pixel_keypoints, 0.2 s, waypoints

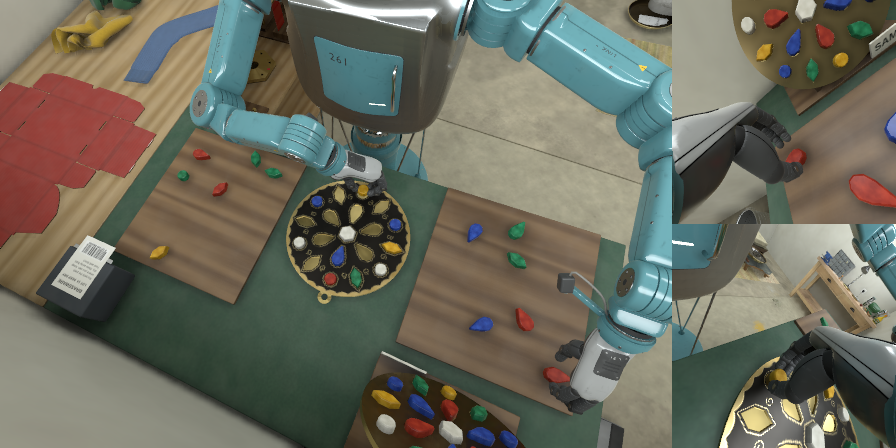R 61 -81 794, 7 39 92, 100 2 -9, 17, tips 16 30 124, 21 62 125, 4 63 125. L 380 252 603, 8 39 92, 30 -89 35, 35, tips 15 -21 124, 21 -72 125, 4 -72 125. Base. Camera 732, -7 -39 -92

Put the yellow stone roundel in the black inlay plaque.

R525401503521445502530446503t501510497i500494498m500496499 L761721516720699511718744514t500500500i500499500m500500500
